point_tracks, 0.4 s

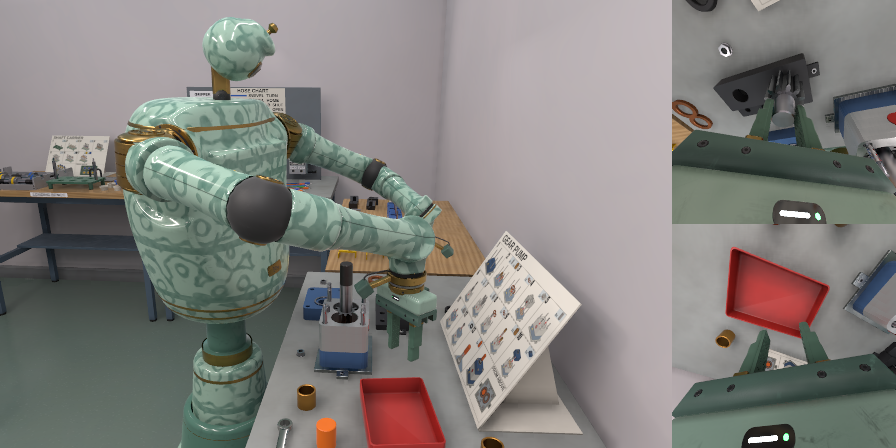R 125 228 883, 0 96 28, -58 -23 78, 42. L 178 162 1257, -17 90 39, -58 23 -78, 29. Base. Camera 621, 0 -96 -28
0: (405.1, 286.7, 0.849)
1: (414.2, 353.9, 0.858)
2: (391.1, 339.2, 0.907)
10: (413.2, 244.1, 1.210)
11: (398.1, 287.6, 1.238)
12: (406.8, 281.3, 1.276)
base: (0.000, 0.000, 0.000)

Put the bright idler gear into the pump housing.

0: (405.1, 286.7, 0.849)
1: (414.3, 353.9, 0.858)
2: (391.2, 339.2, 0.907)
10: (414.2, 229.0, 1.193)
11: (401.6, 271.7, 1.232)
12: (405.3, 269.2, 1.248)
